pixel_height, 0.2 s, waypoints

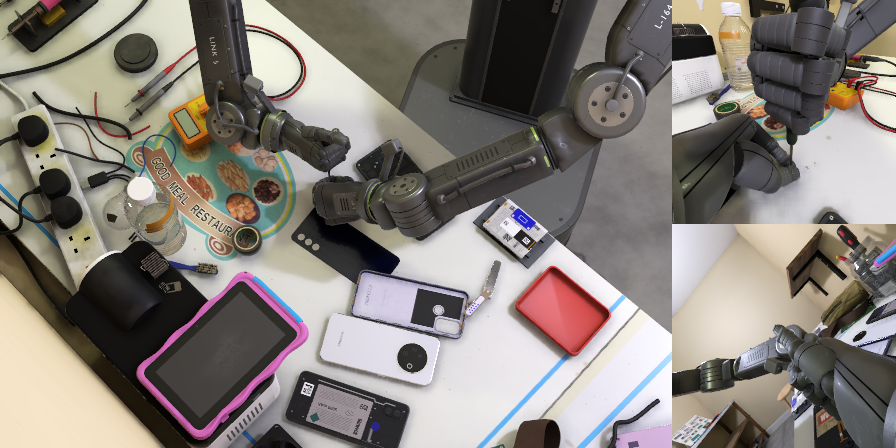R -2 1249 674, 96 -9 27, 26 -13 -96, 0, tips 58 78 67, 19 36 50, 4 35 43, -10 34 39, -23 31 42. L -53 1370 649, -15 77 62, 97 0 23, 0, tips 15 -33 104, 15 -42 105, 5 -37 57, -8 -34 51, -18 -33 46. Base. Camera 1380, -3 92 39, 100 3 0

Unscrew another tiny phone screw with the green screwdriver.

R360127139500500500500t496503500i500502498m500503501r500502500l500501499 L328182010500500500500t499494499i500504499m500500500r500499499l500499499 B500500500
